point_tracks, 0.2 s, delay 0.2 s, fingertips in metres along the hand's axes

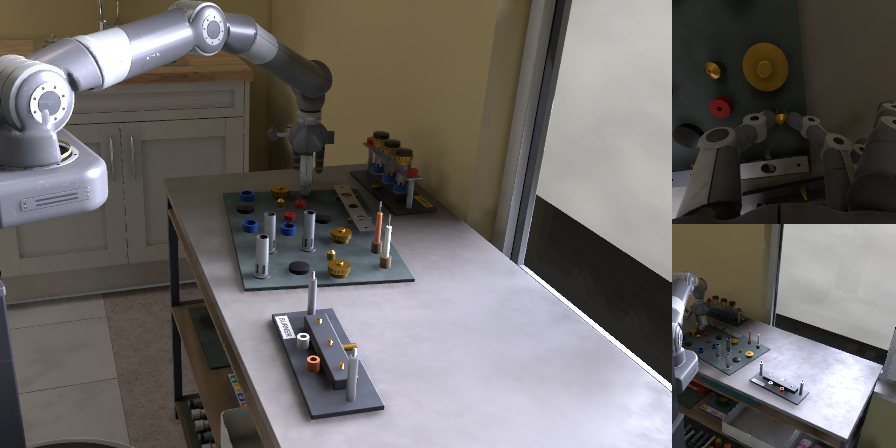R -77 -98 1940, -6 91 42, 0 -42 91, 13, tips 0 -23 176, 30 121 160, 0 13 178, -30 116 164. Base. Camera 759, 6 -91 -42
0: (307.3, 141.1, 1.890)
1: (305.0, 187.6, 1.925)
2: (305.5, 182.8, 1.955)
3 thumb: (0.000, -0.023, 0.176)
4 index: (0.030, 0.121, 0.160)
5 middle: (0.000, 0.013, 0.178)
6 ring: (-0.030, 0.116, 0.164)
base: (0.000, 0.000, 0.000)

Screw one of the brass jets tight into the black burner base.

0: (307.3, 140.0, 1.889)
1: (305.1, 185.5, 1.930)
2: (305.4, 182.7, 1.948)
3 thumb: (0.000, -0.016, 0.173)
4 index: (0.030, 0.108, 0.170)
5 middle: (0.000, 0.001, 0.173)
6 ring: (-0.030, 0.109, 0.170)
